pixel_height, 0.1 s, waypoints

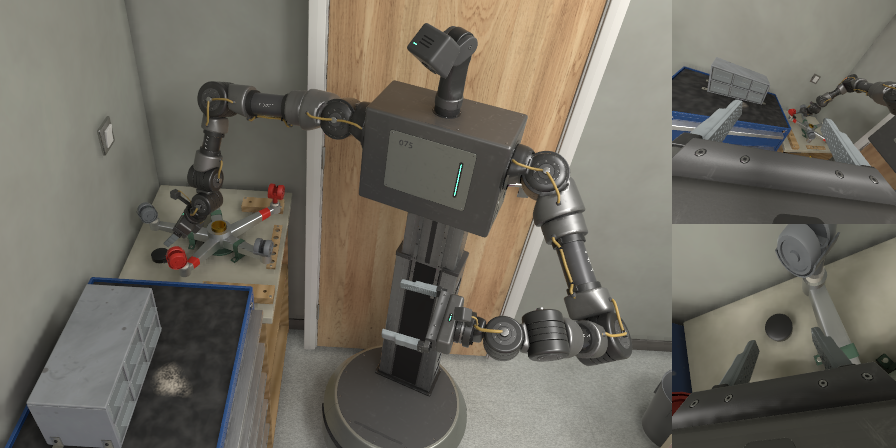R -469 1260 1414, -62 78 12, 19 -1 98, 74. L 162 877 783, -92 7 38, 36 -23 90, 110. Base. Camera 1360, 3 64 76, 100 -4 0

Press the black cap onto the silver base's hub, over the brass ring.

R162242065499494497500 L397308482 B500500500
